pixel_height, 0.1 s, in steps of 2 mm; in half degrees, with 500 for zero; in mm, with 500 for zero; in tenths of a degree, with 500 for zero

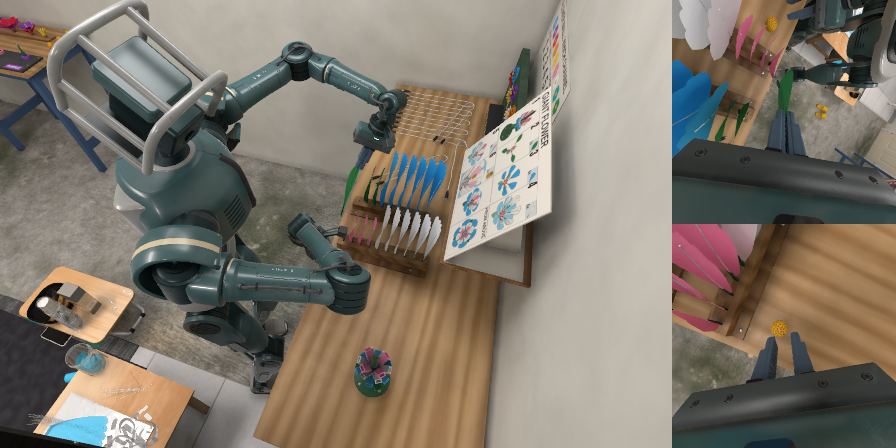R -31 984 581, 41 91 4, 27 -8 -96, 20. L 47 795 800, -39 90 -18, -92 -38 9, 1. Base. Camera 1877, -3 81 59, 100 3 0

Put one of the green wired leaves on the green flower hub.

R336253466491491500500 L359169549491483516499 B500500500
